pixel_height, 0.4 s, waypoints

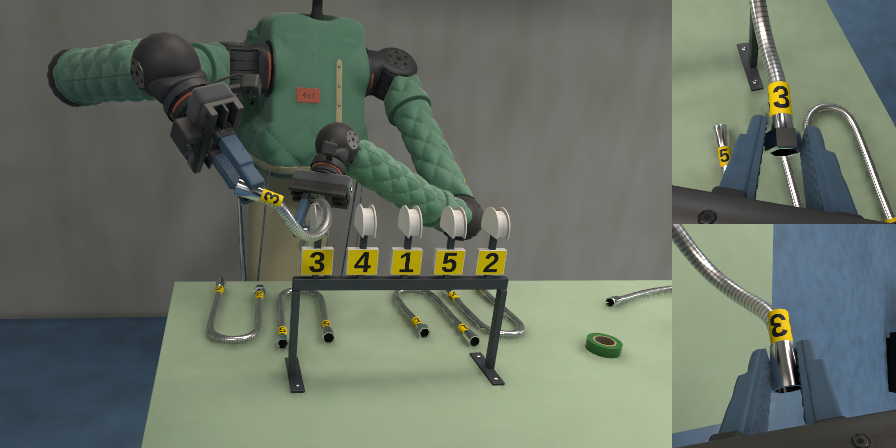R -93 181 712, 61 61 -50, 31 -77 -56, 20. L -30 340 1040, -23 65 -72, -95 0 30, 26. Camera 522, 2 30 95, 100 -7 0

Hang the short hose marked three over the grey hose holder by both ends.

R249257245500507498480 L303249159500502501474
